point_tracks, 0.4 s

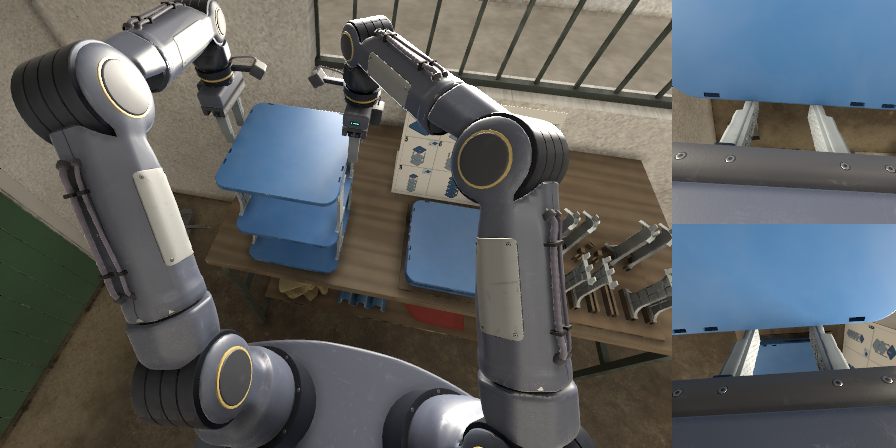R 42 -167 707, -4 57 82, 21 -80 56, 50. L -228 -215 736, 3 58 81, -21 80 -56, 50. Base. Camera 834, 0 -54 -84
0: (359.8, 98.0, 0.609)
1: (351.3, 157.7, 0.688)
2: (356.9, 136.2, 0.727)
10: (217.7, 78.3, 0.639)
11: (228.7, 138.3, 0.716)
12: (240.5, 118.6, 0.756)
base: (0.000, 0.000, 0.000)

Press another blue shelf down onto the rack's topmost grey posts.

0: (358.3, 103.4, 0.619)
1: (348.7, 161.5, 0.698)
2: (354.3, 140.3, 0.738)
10: (222.4, 84.1, 0.648)
11: (233.1, 142.8, 0.725)
12: (244.7, 123.2, 0.765)
